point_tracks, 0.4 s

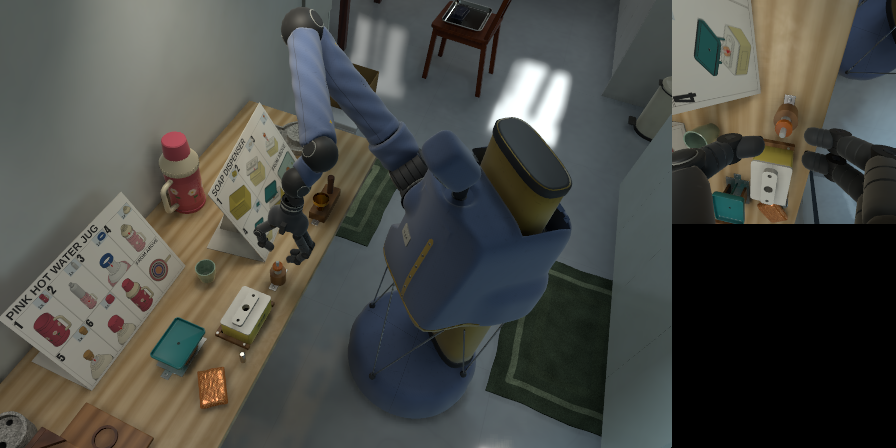R -157 84 1428, -23 71 67, 93 36 -7, 44, tips 0 -34 158, 15 32 160, -15 32 159. Camera 1296, 6 -63 -78
0: (286.6, 222.5, 1.348)
1: (269.4, 248.4, 1.431)
2: (290.0, 256.6, 1.426)
3: (0.000, -0.034, 0.158)
4: (0.015, 0.032, 0.160)
5: (-0.015, 0.032, 0.159)

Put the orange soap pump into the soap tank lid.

0: (284.1, 224.7, 1.350)
1: (268.6, 250.1, 1.435)
2: (289.3, 257.9, 1.430)
5: (-0.015, 0.033, 0.160)
